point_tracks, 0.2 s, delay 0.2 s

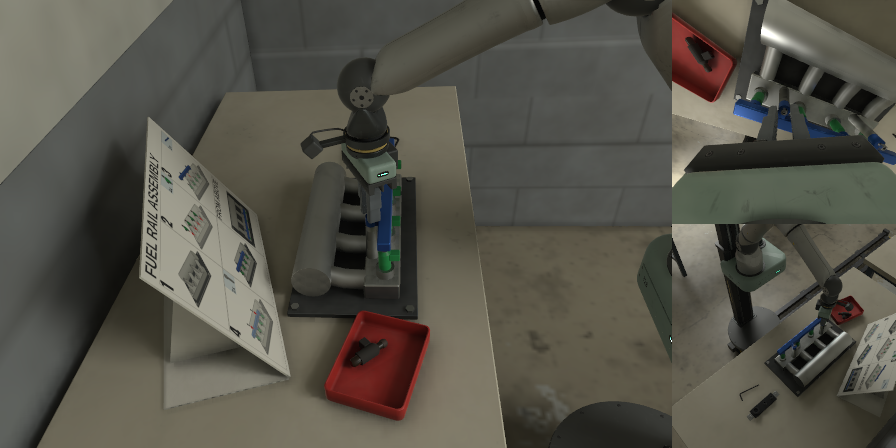R 57 -23 945, 8 77 63, -36 -57 74, 18. Camera 729, -8 -77 -63
0: (366.3, 147.4, 0.870)
1: (374.0, 215.7, 0.931)
2: (364.8, 203.2, 0.959)

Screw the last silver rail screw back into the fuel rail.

0: (366.2, 143.4, 0.866)
1: (374.6, 212.1, 0.928)
2: (364.1, 200.0, 0.955)
